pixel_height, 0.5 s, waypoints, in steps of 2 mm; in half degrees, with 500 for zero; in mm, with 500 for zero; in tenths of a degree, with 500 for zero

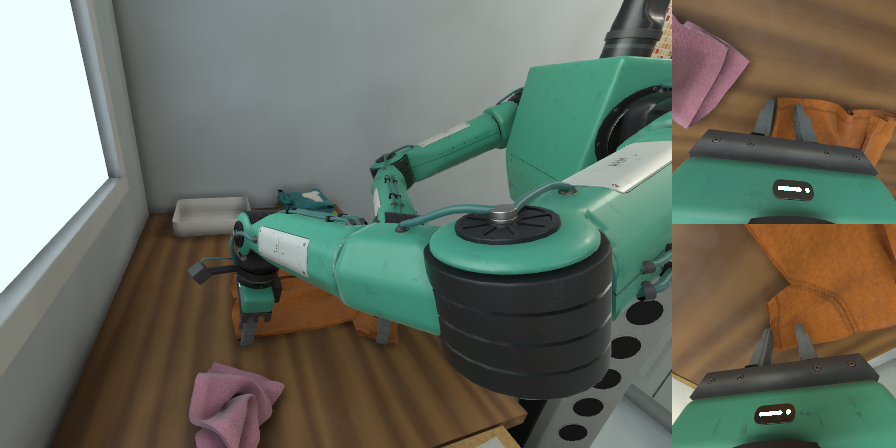R 126 432 481, 0 100 3, 18 -3 98, 33. L -130 432 455, -17 99 1, -33 -7 94, 29. Base. Camera 1227, 3 41 91, 100 -8 0

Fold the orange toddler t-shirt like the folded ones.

R382329396500500500493 L245331396500500500495 B500500500
